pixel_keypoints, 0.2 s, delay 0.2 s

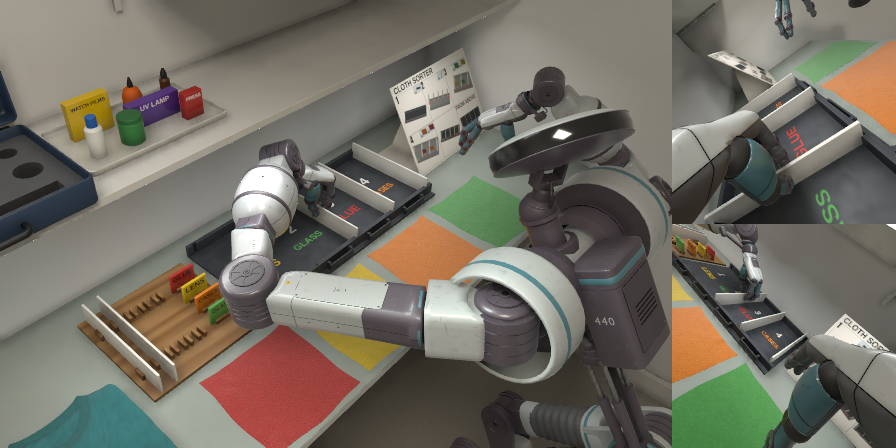R 436 -202 1783, -2 77 63, -93 -24 27, 119, tips 21 -14 152, 30 130 154, 6 130 155. L -47 -43 1757, 0 76 65, -67 48 -56, 6, tips 21 -45 153, 29 -71 154, 6 -71 154. Base. Camera 1131, 2 -78 -63

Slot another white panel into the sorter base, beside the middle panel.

R658338500t500500500 L482423499478479498487470500t500503500i501496500m500497500 B500500500
